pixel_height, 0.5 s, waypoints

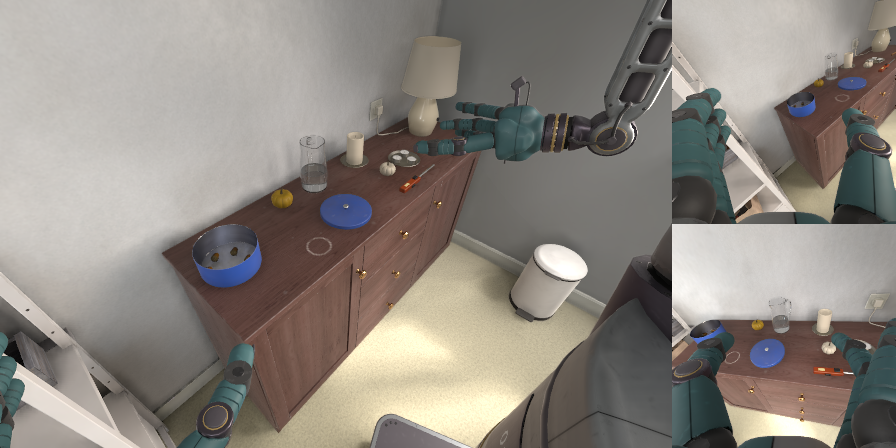R 271 382 781, -83 26 49, 53 11 84, 174, tips 0 -104 232, 37 163 208, 0 98 234, -37 163 208. L -226 356 154, -25 16 96, 94 27 20, 202, tips 0 120 232, 37 -117 234, 0 -117 234, -37 -117 234. Camera 661, 0 67 75, 100 0 0

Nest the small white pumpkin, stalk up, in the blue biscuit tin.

R422133243481520473465t500514500i500502499m500477500r500502499 L128371305500500500500
